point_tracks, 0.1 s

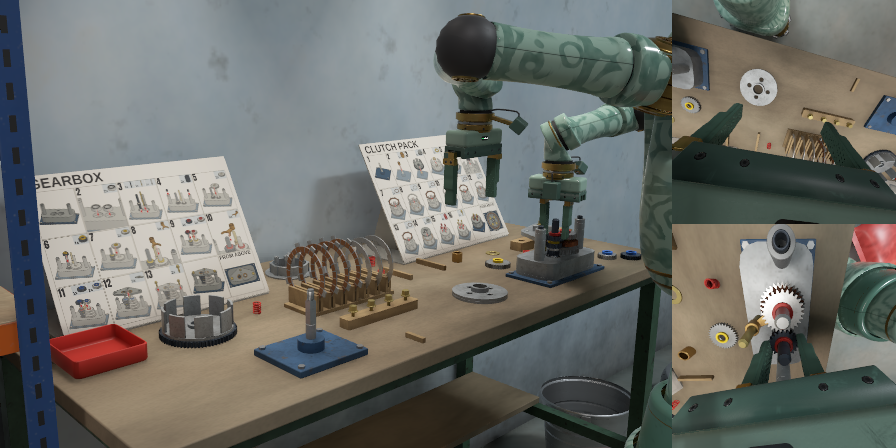R 472 18 1607, 0 98 20, 81 12 -57, 35. L 252 -55 1382, -1 97 22, -74 15 -66, 110. Base. Camera 466, 0 -98 -22
0: (557.0, 176.0, 1.582)
1: (541.5, 229.6, 1.622)
2: (566.3, 232.7, 1.591)
10: (473.5, 128.7, 1.356)
11: (448.1, 197.8, 1.340)
12: (491.5, 189.4, 1.425)
base: (0.000, 0.000, 0.000)

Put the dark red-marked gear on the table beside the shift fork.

0: (557.9, 162.1, 1.576)
1: (544.4, 216.5, 1.613)
2: (564.8, 218.9, 1.588)
10: (473.6, 128.6, 1.356)
11: (448.2, 197.7, 1.340)
12: (491.6, 189.4, 1.425)
